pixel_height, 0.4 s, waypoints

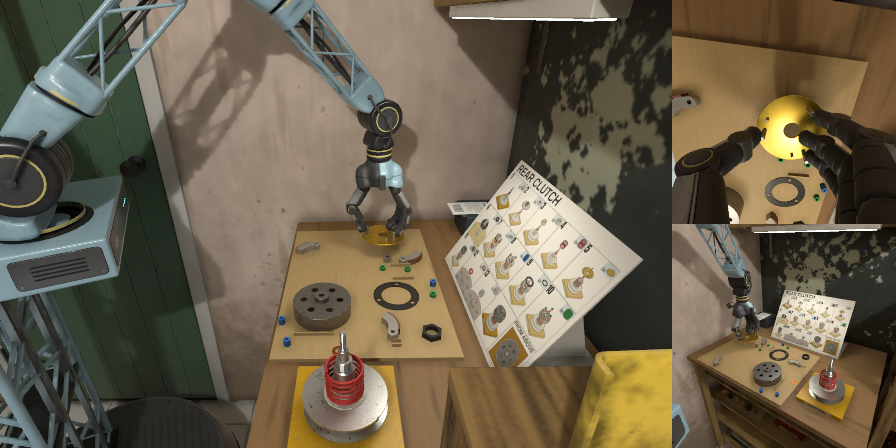R 93 481 927, 1 100 0, 100 -1 5, 48, tips 0 -42 175, 30 44 179, 0 30 176, -30 43 178. Camera 570, -2 46 89, 100 4 0

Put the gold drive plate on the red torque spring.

R371217168501533499485t500520495i500483498m500500500r500485498
